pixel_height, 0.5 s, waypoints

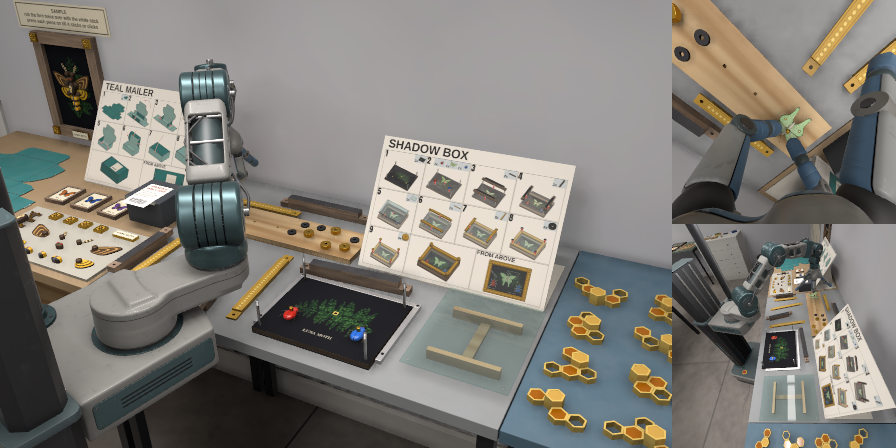R -305 741 1559, 0 100 -1, -88 0 48, 16, tips 0 -17 158, 124 0 138, 0 18 158, -124 0 138. Base. Camera 846, -2 48 88, 100 4 0

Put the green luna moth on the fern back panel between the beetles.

R224188084501500500499t500500500i500500500m500501500r501500500 B500500500
